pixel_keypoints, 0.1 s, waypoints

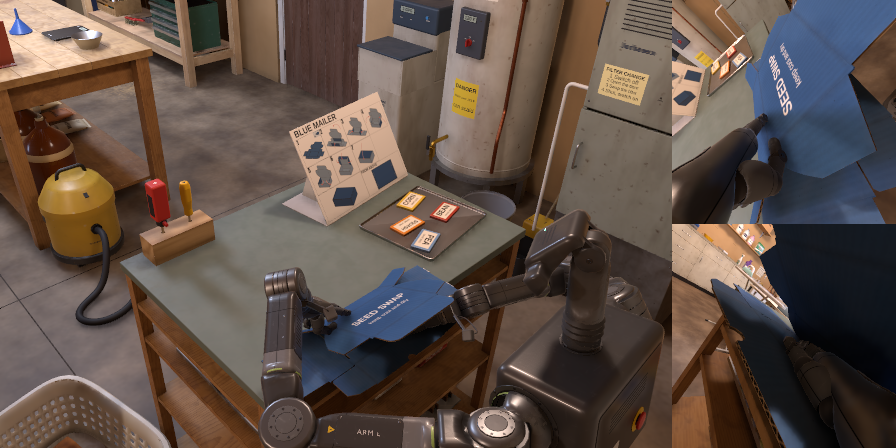R 138 296 1490, -49 74 47, -87 -39 -30, 29, tips 55 104 74, 26 143 97, 4 153 102, -18 144 98, -39 123 86. L -42 265 1369, -8 87 48, -59 34 -73, 53, tips 32 -83 85, 26 -149 90, 4 -154 102, -9 -33 67, -19 -34 63. Base. Camera 1874, 2 -83 -55

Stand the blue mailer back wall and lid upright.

R580633503562686503547678504t500500501i500500498m501496504r501496504l500500500 L486611506472686506489667500t502495498i505510512m500500501r500500500l501500501 B500500500
